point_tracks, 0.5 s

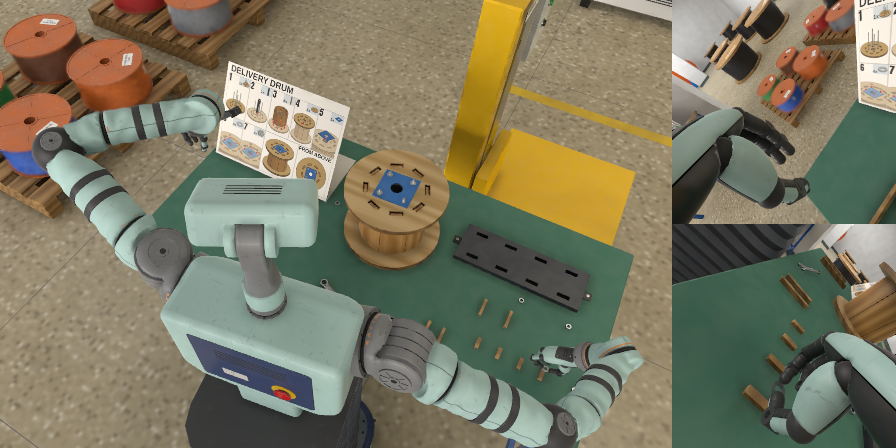R 504 349 1279, 0 57 82, -87 -41 28, 5, tips 15 26 90, 15 49 92, 6 36 58. L -336 -196 1292, 2 57 82, 72 56 -41, 27, tips 13 -20 104, 18 -59 105, 3 -59 105. Base. Camera 1289, -1 -57 -82
0: (561.1, 348.8, 1.180)
1: (548.4, 370.0, 1.275)
2: (538.5, 365.0, 1.282)
3: (0.015, 0.026, 0.090)
4: (0.015, 0.049, 0.092)
5: (0.006, 0.036, 0.058)
10: (185.5, 105.9, 1.193)
11: (203.5, 147.7, 1.282)
12: (191.8, 138.2, 1.301)
13: (0.013, -0.020, 0.104)
14: (0.018, -0.059, 0.105)
15: (0.003, -0.059, 0.105)
base: (0.000, 0.000, 0.000)

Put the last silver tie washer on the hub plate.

0: (548.6, 330.5, 1.180)
1: (536.2, 352.6, 1.276)
2: (527.6, 348.4, 1.282)
3: (0.015, 0.028, 0.089)
4: (0.016, 0.047, 0.090)
5: (0.005, 0.036, 0.059)
10: (185.4, 105.9, 1.193)
11: (203.5, 147.7, 1.282)
12: (191.8, 138.2, 1.301)
